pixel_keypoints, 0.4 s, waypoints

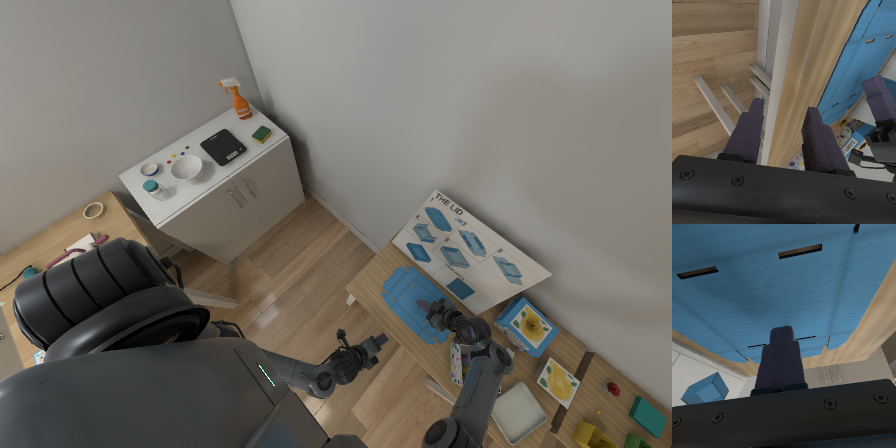R 322 303 850, -40 -5 92, -72 64 -28, 0. L 155 419 797, 64 6 76, 54 -74 -40, 40. Base. Camera 936, 0 -40 -92

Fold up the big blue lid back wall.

R606642521583617520577625517 L524690539
